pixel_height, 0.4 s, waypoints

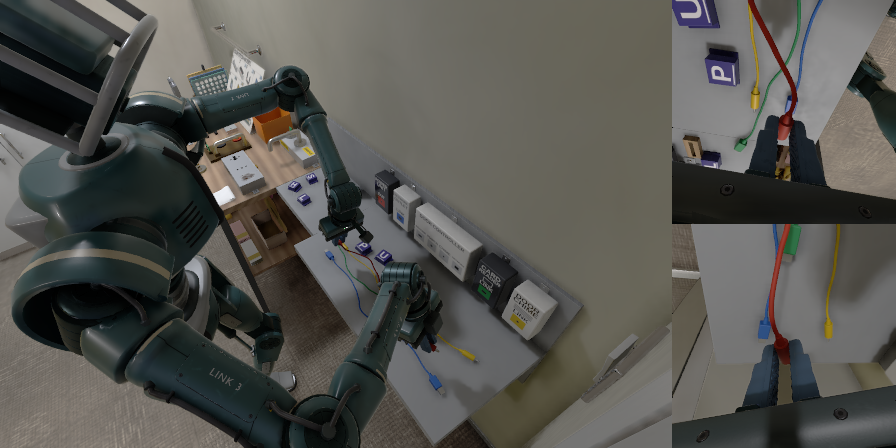R 123 711 329, 28 95 -14, 62 -6 79, 12. L -68 712 643, -17 96 24, -86 -3 -50, 12. Base. Camera 821, -8 71 70, 99 11 0

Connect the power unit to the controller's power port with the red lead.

R419303129507455497488 L343224129500553503488 B500500500
